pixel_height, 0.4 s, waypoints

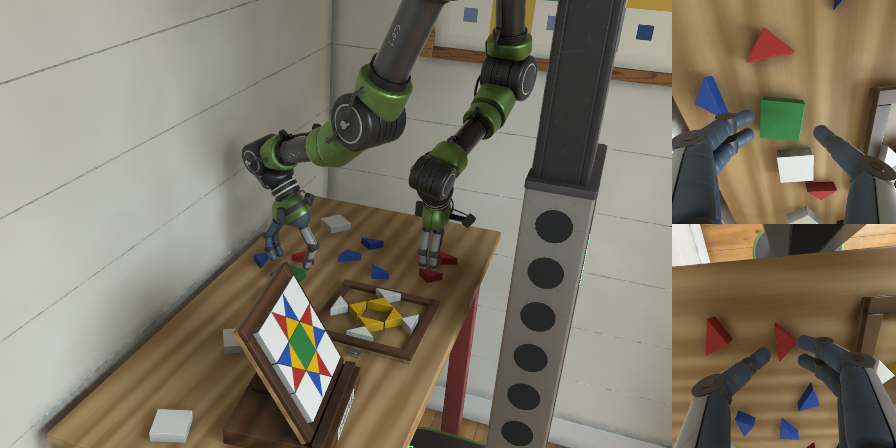R 236 794 1427, 0 100 0, -36 0 -93, 29, tips 0 -24 146, 12 22 147, -12 22 147. L -76 793 1417, 0 100 -1, 83 0 -56, 65, tips 0 42 145, 12 -41 146, -12 -41 147. Base. Camera 846, 1 45 89, 100 -3 0

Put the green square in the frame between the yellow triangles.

R431259052500500500499t500500500i500499500m500500500 L287267029501501500501t500500500i500500500m500500500 B500500500
